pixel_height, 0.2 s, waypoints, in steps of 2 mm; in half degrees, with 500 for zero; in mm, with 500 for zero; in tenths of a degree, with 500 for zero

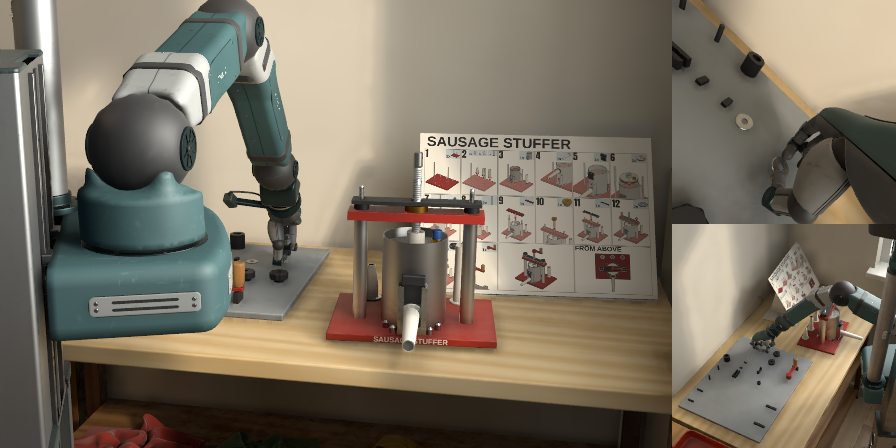R -94 522 1714, 0 100 0, 19 0 98, 9, tips 18 30 107, 18 63 108, 7 44 65. Base. Camera 1391, 0 25 97, 100 -1 0

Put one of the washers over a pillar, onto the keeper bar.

R283253445500500500491t500502499i501496498m500500499 B500500500
